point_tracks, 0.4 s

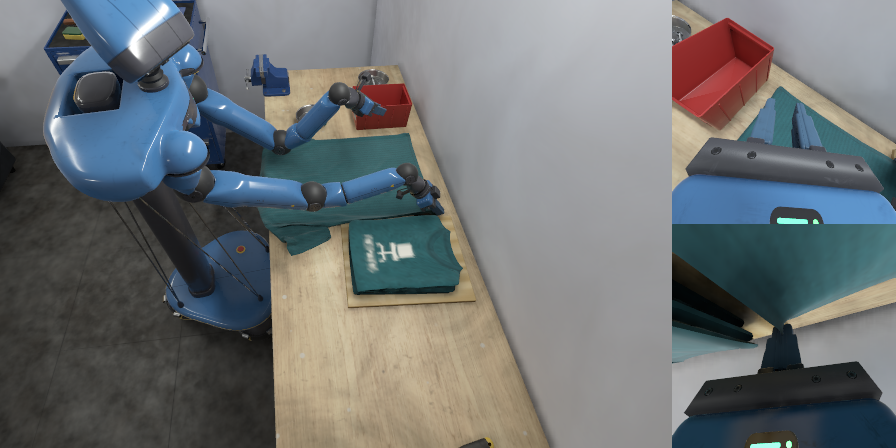R 375 -48 1368, 64 52 57, 13 -80 58, 2. L 166 -439 1444, 69 2 72, 54 65 -54, 26. Base. Camera 1991, 3 -58 -81
0: (421.6, 191.0, 1.300)
1: (438.5, 212.2, 1.361)
2: (438.3, 207.4, 1.374)
10: (358.1, 100.6, 1.358)
11: (382.1, 111.5, 1.432)
12: (374.8, 105.6, 1.457)
base: (0.000, 0.000, 0.000)

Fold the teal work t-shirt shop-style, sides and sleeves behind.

0: (421.7, 194.2, 1.292)
1: (438.8, 216.0, 1.351)
2: (438.9, 211.1, 1.365)
10: (358.0, 100.7, 1.358)
11: (382.1, 111.5, 1.432)
12: (374.7, 105.6, 1.457)
base: (-0.008, -0.022, 0.043)
